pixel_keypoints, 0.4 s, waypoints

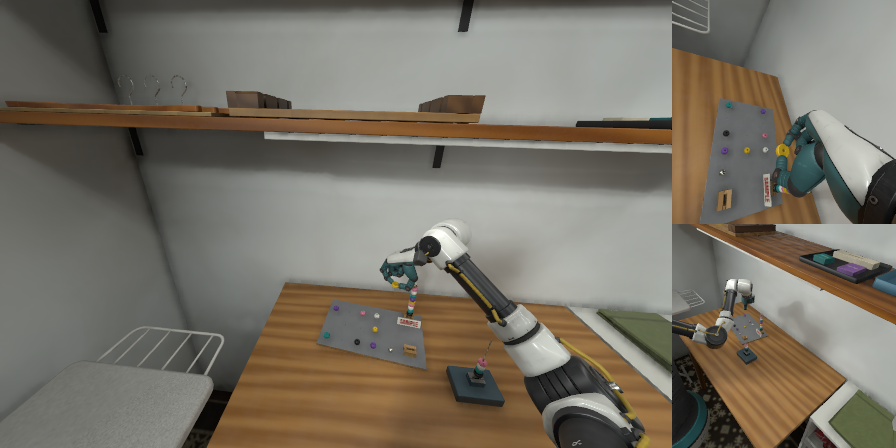R 171 177 669, -2 92 40, -71 -30 63, 7, tips 18 31 107, 18 62 108, 7 45 64, -10 43 57, -22 41 52. Base. Camera 628, 3 -92 -40

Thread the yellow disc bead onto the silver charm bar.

R565536500562593504556589496t500501499i501496498m500499503r500499502l501500502 B502506483
